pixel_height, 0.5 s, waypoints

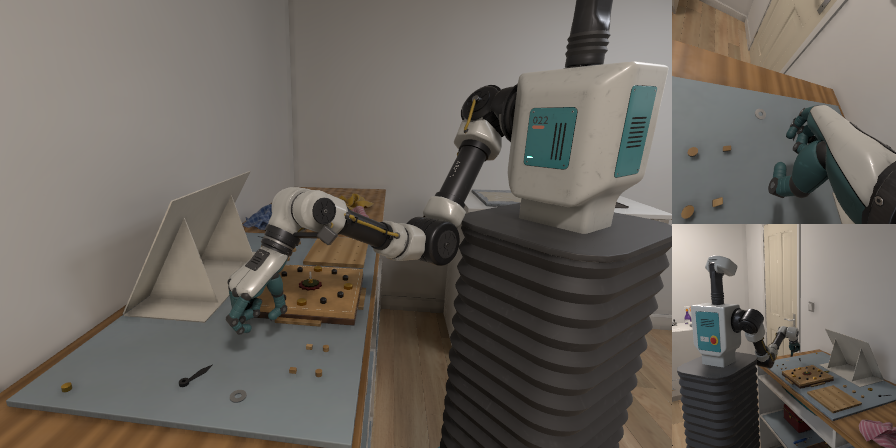R -133 355 568, 1 100 0, -69 1 -73, 23, tips 16 20 106, 17 73 107, 6 44 74, -10 40 66, -21 39 59. Base. Camera 434, 0 28 96, 100 0 0

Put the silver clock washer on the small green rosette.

R232377048500492501499t500500500i500499501m500500500r500500501l500500499 B500500500
